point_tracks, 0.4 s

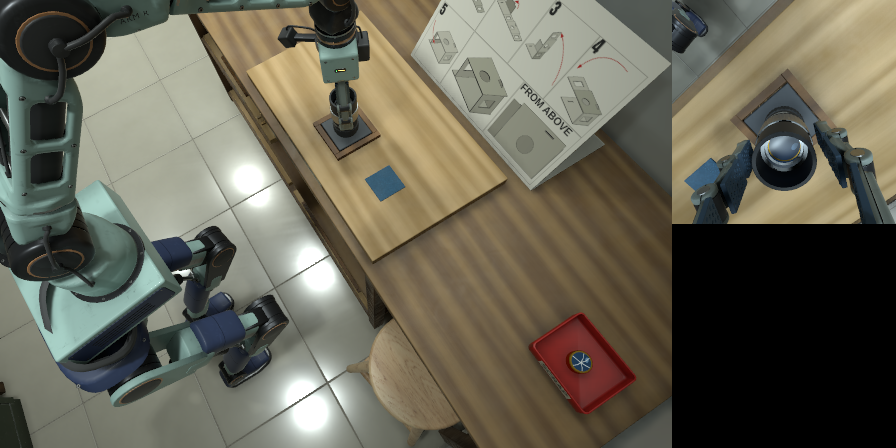R 15 -233 837, 8 36 93, -9 -93 37, 67. Base. Camera 811, -8 -36 -93
0: (338.1, 60.2, 0.725)
1: (345.1, 122.7, 0.821)
2: (340.8, 85.8, 0.853)
base: (0.000, 0.000, 0.000)

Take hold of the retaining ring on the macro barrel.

0: (338.2, 60.3, 0.726)
1: (361.4, 113.8, 0.826)
2: (324.6, 94.5, 0.849)
